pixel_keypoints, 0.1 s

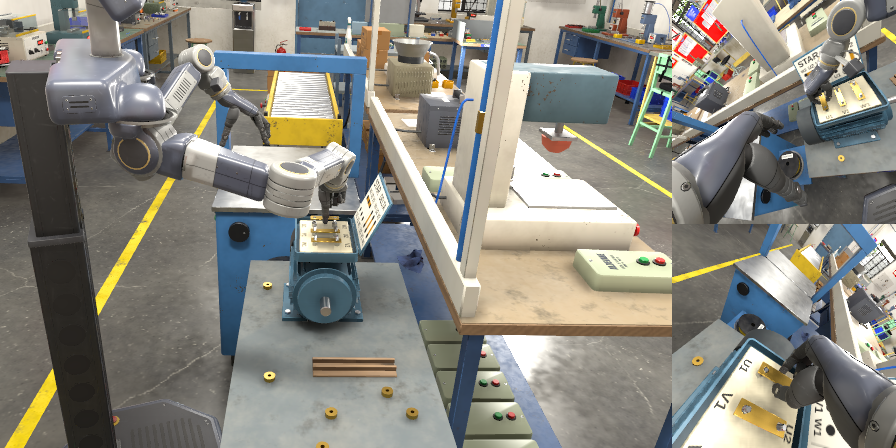R -30 -22 1558, -6 89 45, -6 -45 89, 7, tips 15 31 125, 15 62 126, 7 44 69, -10 41 61, -21 40 56. L -242 -219 1510, -5 91 42, -93 11 -36, 96, tips 15 12 123, 21 -106 124, 4 -106 125, -13 -107 122, -28 -104 102. Base. Camera 1631, 5 -91 -42

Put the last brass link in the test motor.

R490430502488492504488488499t501505498i501494498m500500500r500500500l500500500 L408308500387377500430373500 B500500500
